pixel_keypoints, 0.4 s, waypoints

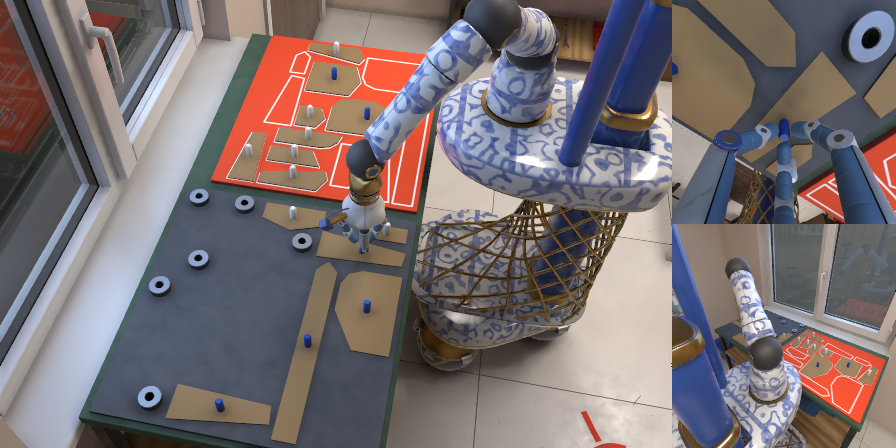R 56 36 1484, 0 62 79, -3 -79 62, 18, tips 0 -16 147, 16 9 147, -15 9 147. Base. Camera 1233, 0 -62 -78

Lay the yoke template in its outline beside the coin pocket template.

R527475505526533509525522501t500508499i494496498m508495498 B500499500
